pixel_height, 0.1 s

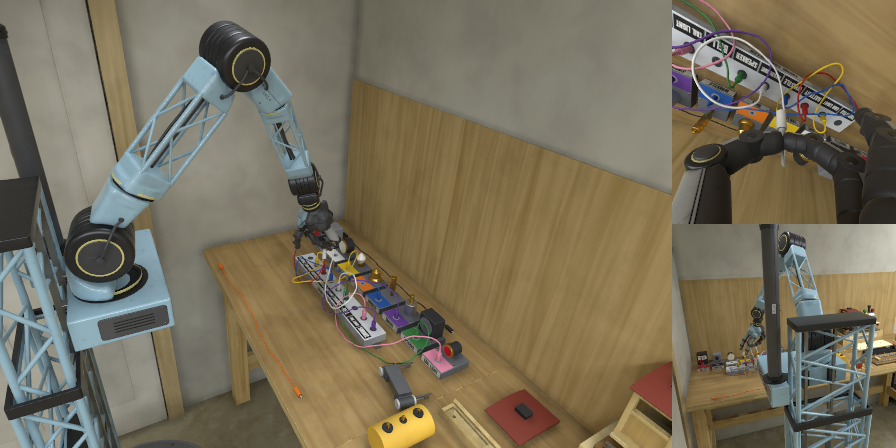R -5 779 1285, 24 95 22, -81 6 59, 0, tips 0 -11 158, 30 94 176, 0 6 161, -30 95 176. Base. Camera 973, 2 47 88, 100 -5 0

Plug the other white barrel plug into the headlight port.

R322240194509505498500t500524481i500500500m500463466r500500500
